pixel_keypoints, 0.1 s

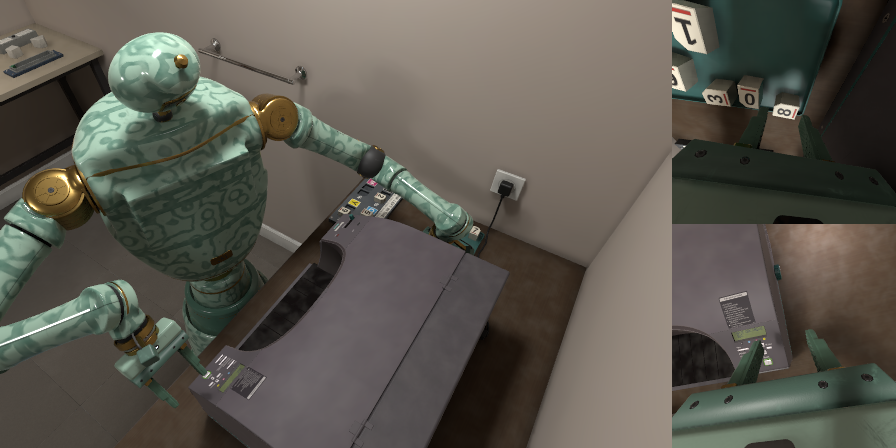R -278 298 779, 46 78 43, -55 62 -55, 60. L 253 99 1241, -22 50 84, -63 58 -52, 44. Base. Camera 1041, -2 -67 -74

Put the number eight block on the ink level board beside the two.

R308674500 L600526510 B500500500
